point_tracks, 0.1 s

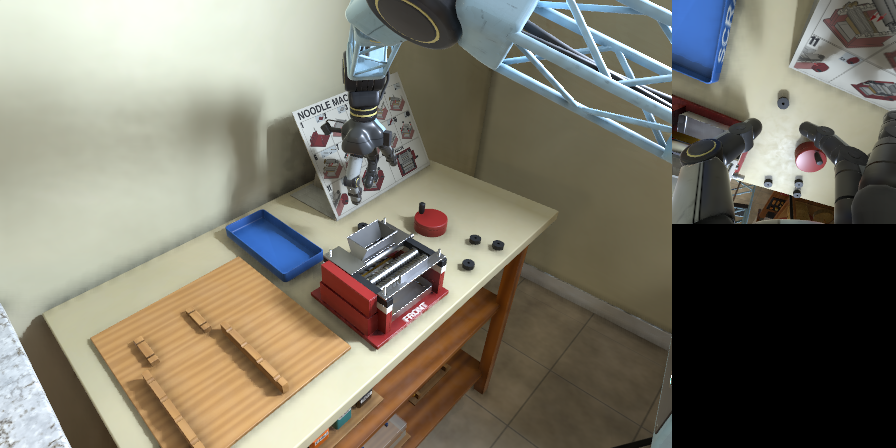R 66 -90 1087, 3 81 58, 44 -53 72, 50, tips 0 -42 176, 30 125 157, 0 31 178, -30 125 157. Base. Camera 697, -3 -81 -59
0: (362.5, 139.7, 1.017)
1: (356.6, 192.6, 1.061)
2: (368.0, 178.8, 1.112)
3: (0.000, -0.042, 0.176)
4: (0.030, 0.125, 0.157)
5: (0.000, 0.031, 0.178)
6: (-0.030, 0.125, 0.157)
base: (0.000, 0.000, 0.000)

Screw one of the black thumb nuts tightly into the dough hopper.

0: (362.8, 157.8, 1.043)
1: (357.6, 207.6, 1.091)
2: (367.4, 195.1, 1.135)
3: (0.000, -0.039, 0.175)
4: (0.030, 0.124, 0.157)
5: (0.000, 0.025, 0.177)
6: (-0.030, 0.124, 0.158)
